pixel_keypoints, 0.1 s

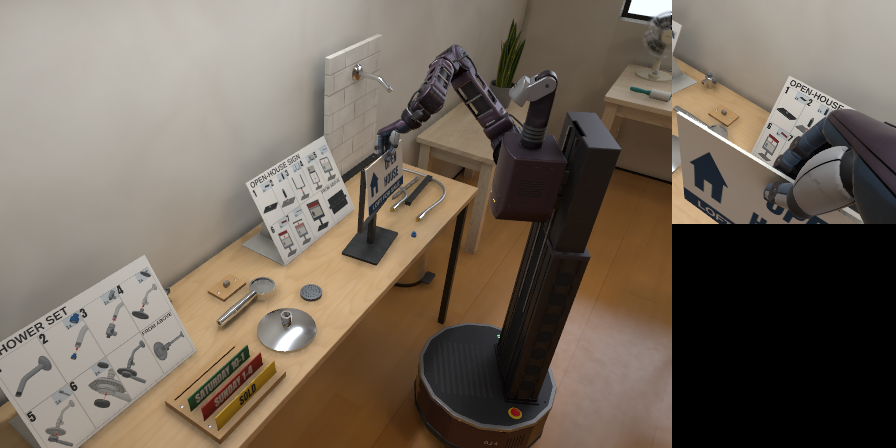R 138 -188 1559, -15 97 21, -90 -22 37, 0, tips 13 34 104, 18 45 105, 4 44 104, -11 42 102, -23 42 92. Base. Camera 1161, 3 -82 -58

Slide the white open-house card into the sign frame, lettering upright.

R556323493551388494544386494t499512495i499492497m500497498r500499499
